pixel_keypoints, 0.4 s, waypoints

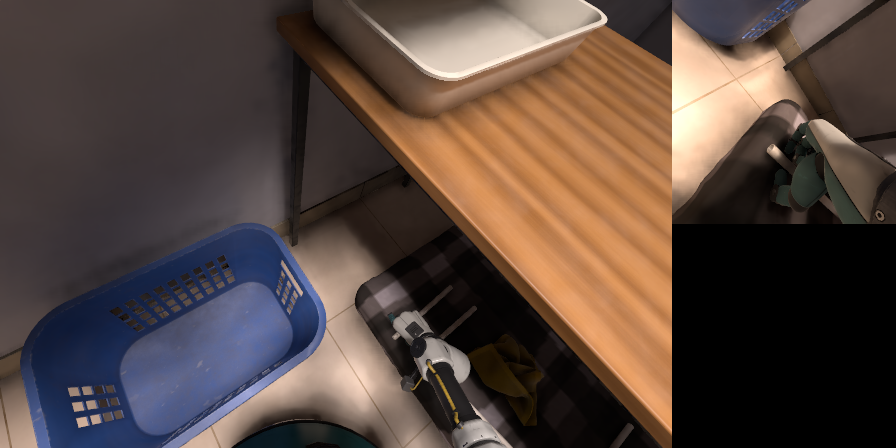R 193 310 906, 9 34 94, -61 -72 32, 15, tips 17 26 107, 17 68 107, 6 44 75, -10 40 66, -22 39 59. Base. Head -16 31. Camera 1019, 14 -50 -85

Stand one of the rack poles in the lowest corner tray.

R570655503568664503560649503t500500500i499501500m500500500r500500500l500500500 B500500500
